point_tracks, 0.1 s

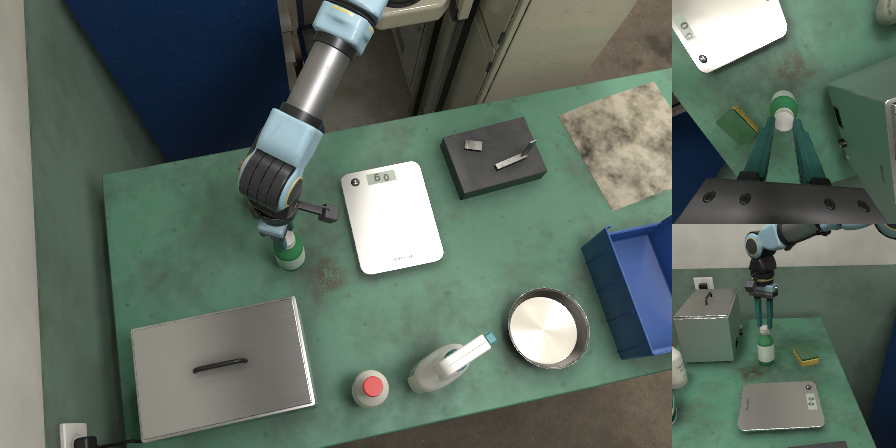R -90 20 1021, 0 33 94, -28 91 -32, 25. Camera 1128, 0 -32 -95
0: (277.6, 210.3, 0.908)
1: (287.6, 222.4, 1.029)
2: (279.7, 246.2, 1.014)

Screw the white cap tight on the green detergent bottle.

0: (280.1, 215.5, 0.933)
1: (289.8, 226.2, 1.053)
2: (282.1, 249.6, 1.039)
